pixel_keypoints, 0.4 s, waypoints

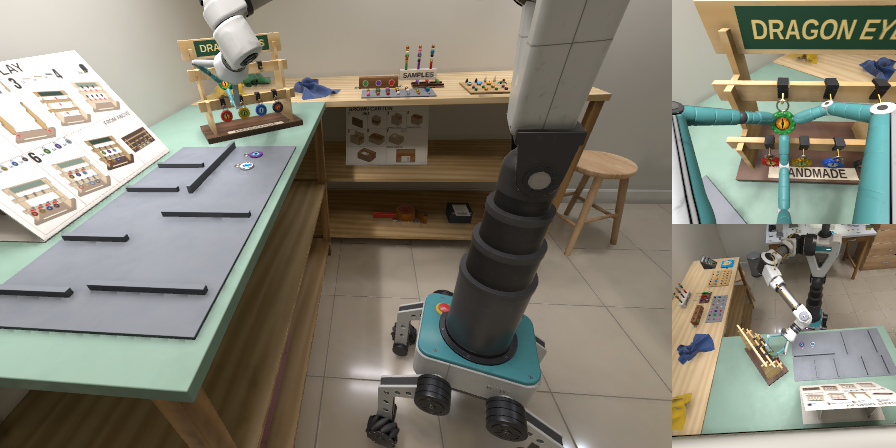R -335 -415 932, -43 -8 90, 88 20 44, 28, tips 0 -20 166, 17 11 166, -18 11 166. Base. Camera 1143, -5 -82 -58

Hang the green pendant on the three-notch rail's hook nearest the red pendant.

R394271500379287498398298502t500499500i501500500m499500500 B500500500
